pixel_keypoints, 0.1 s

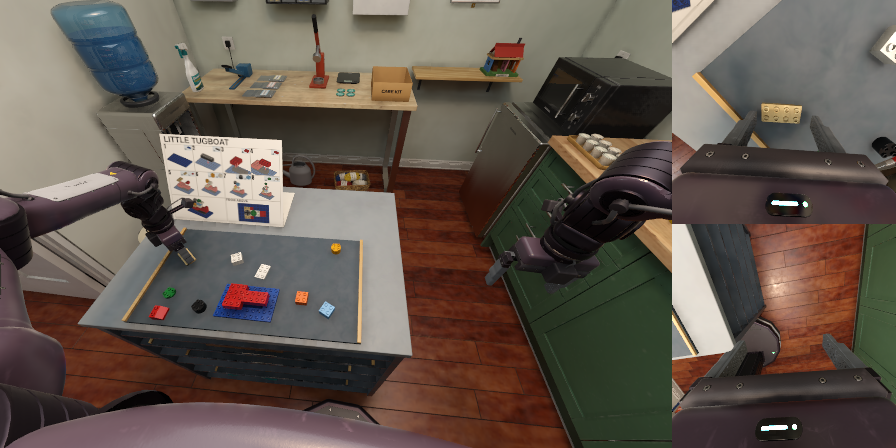R 391 124 509, 0 67 75, 99 12 -10, 110. L -481 86 757, 0 67 74, 72 51 -46, 77. Base. Camera 669, 0 -67 -75

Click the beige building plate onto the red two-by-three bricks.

R721536499 L327502507354552507340526505 B500500500
